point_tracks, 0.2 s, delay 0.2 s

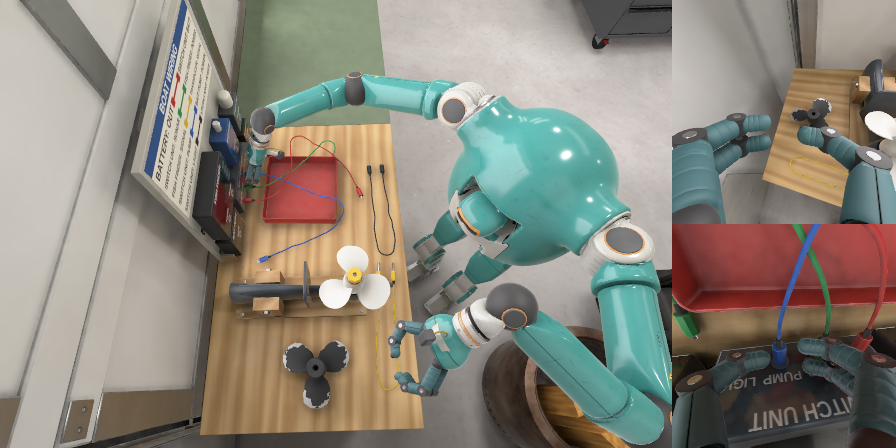R -277 -165 1183, -32 51 80, 6 85 -52, 29, tips 0 -22 129, 12 21 131, -12 26 131. L 109 261 656, -68 57 45, -24 -76 61, 25, tips 0 22 129, 12 -21 130, -12 -21 130. Base. Camera 1063, -1 -40 -92
0: (256.3, 148.1, 1.087)
1: (251.3, 167.0, 1.196)
2: (250.4, 178.6, 1.170)
3: (0.000, -0.022, 0.129)
4: (0.012, 0.021, 0.131)
5: (-0.012, 0.026, 0.131)
10: (448.9, 337.7, 0.602)
11: (390.4, 353.9, 0.670)
12: (398.9, 378.7, 0.642)
13: (0.000, 0.022, 0.129)
14: (0.012, -0.021, 0.130)
15: (-0.012, -0.021, 0.130)
base: (0.000, 0.000, 0.000)

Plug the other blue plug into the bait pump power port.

0: (271.5, 161.3, 1.037)
1: (259.1, 180.2, 1.137)
2: (260.0, 191.9, 1.114)
3: (0.000, -0.023, 0.129)
4: (0.012, 0.022, 0.130)
5: (-0.012, 0.021, 0.131)
10: (449.4, 337.4, 0.602)
11: (390.8, 353.6, 0.670)
12: (399.3, 378.5, 0.642)
13: (0.000, 0.021, 0.129)
